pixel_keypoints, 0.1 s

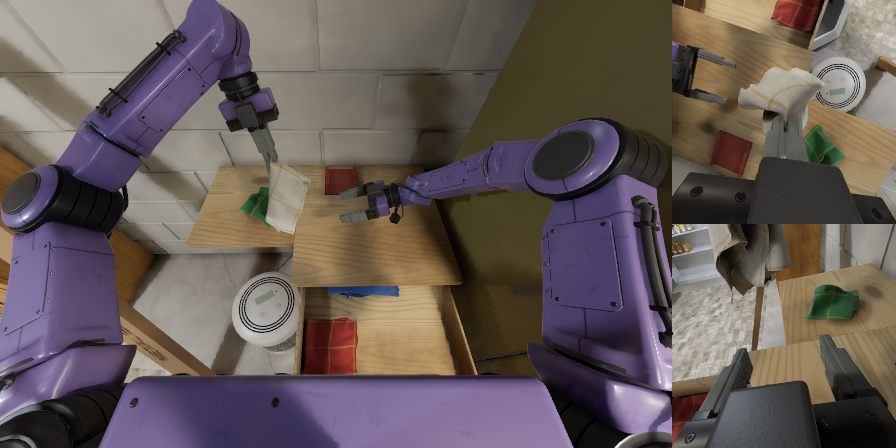R 25 -50 650, -94 19 27, 0 -81 58, 76. L -145 -151 497, 21 72 66, -97 24 5, 3. Base. Head 0 54. Camera 1530, 0 -58 -81

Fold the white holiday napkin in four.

R541472482499505468498463479 L409309500428400500440395500 E500499
